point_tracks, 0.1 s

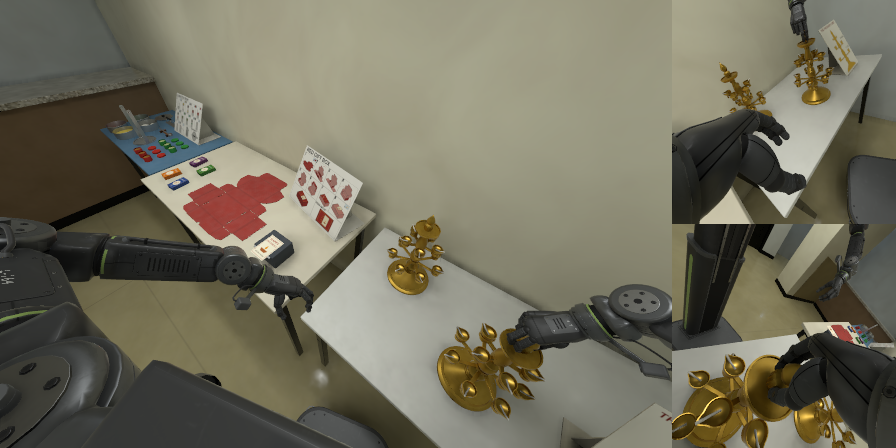R 418 270 494, 1 70 71, -99 -7 9, 21, tips 12 22 104, 20 55 105, 6 56 105, -8 34 51, -18 33 46. L -102 221 568, 13 88 45, -93 26 -25, 50, tips 13 -8 105, 20 -70 105, 5 -71 105, -8 -34 55, -18 -33 50. Base. Camera 1585, 0 -70 -72
0: (563.0, 324.4, 0.409)
1: (534.3, 346.3, 0.493)
2: (514.5, 344.1, 0.496)
3: (0.012, 0.022, 0.104)
4: (0.020, 0.055, 0.105)
5: (0.006, 0.056, 0.105)
6: (-0.008, 0.034, 0.051)
7: (-0.018, 0.033, 0.046)
10: (283.8, 272.9, 0.514)
11: (281.0, 315.0, 0.559)
12: (308.0, 305.0, 0.577)
13: (0.013, -0.008, 0.105)
14: (0.020, -0.070, 0.105)
15: (0.005, -0.071, 0.105)
16: (-0.008, -0.034, 0.055)
17: (-0.018, -0.033, 0.050)
base: (0.000, 0.000, 0.000)

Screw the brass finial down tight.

0: (563.2, 324.3, 0.410)
1: (531.1, 349.3, 0.489)
2: (517.5, 340.6, 0.502)
3: (0.014, 0.038, 0.100)
4: (0.019, 0.046, 0.103)
5: (0.005, 0.049, 0.102)
6: (-0.008, 0.034, 0.049)
7: (-0.018, 0.033, 0.044)
10: (283.7, 272.8, 0.514)
11: (281.0, 314.9, 0.560)
12: (308.0, 304.9, 0.577)
17: (-0.017, -0.033, 0.050)
